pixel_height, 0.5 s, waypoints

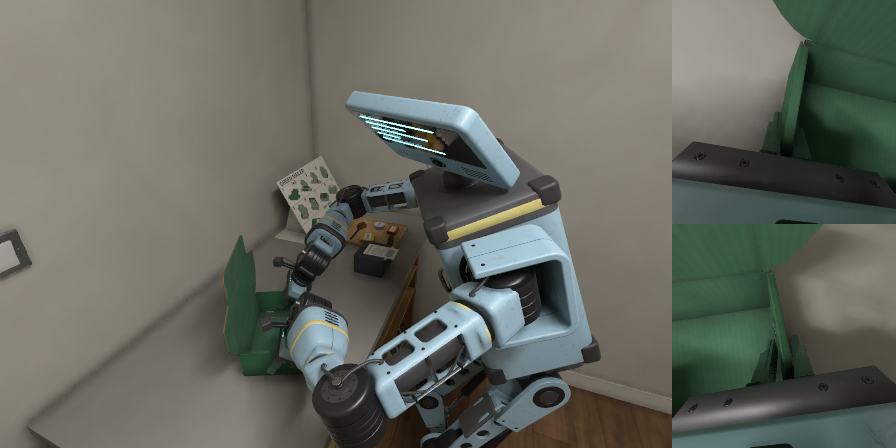R -188 718 912, -56 82 14, -4 -20 98, 20. L -178 727 665, -54 84 -2, -3 0 100, 9. Base. Camera 754, -1 44 90, 100 2 0

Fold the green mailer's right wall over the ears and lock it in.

R281307005502502499495 L272369016499502501491 B500500500
